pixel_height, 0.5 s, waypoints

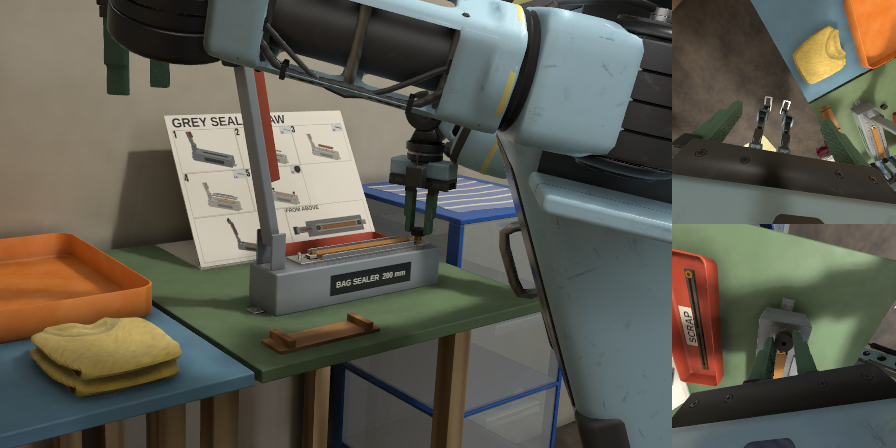R 164 340 1452, -2 100 0, 88 2 -48, 25. L -202 62 883, 0 100 0, 13 0 99, 110. Base. Camera 441, 1 23 97, 100 -4 0

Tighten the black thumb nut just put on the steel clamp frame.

R419224102499600501494 L140078380 B500500500
